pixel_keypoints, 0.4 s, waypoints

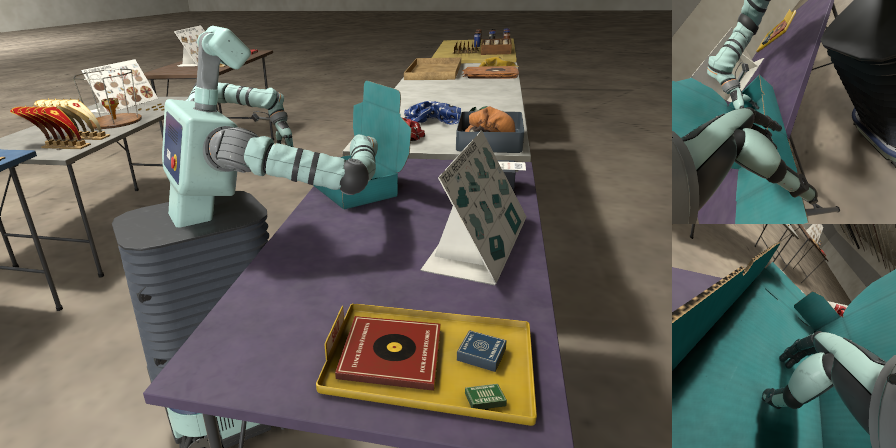R 71 -117 1832, 6 90 43, -14 -42 90, 44, tips 12 13 104, 17 70 105, 3 69 104. L -186 -263 1973, 2 91 41, -59 -32 74, 61, tips 12 10 103, 13 -89 104, 5 -37 63. Base. Camera 698, -6 -90 -43

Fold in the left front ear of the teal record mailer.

R518402502522458499518446504t500496500i500500501m500503500 L450366514447411509457416518t500487495i500515493m500500499 B500500500
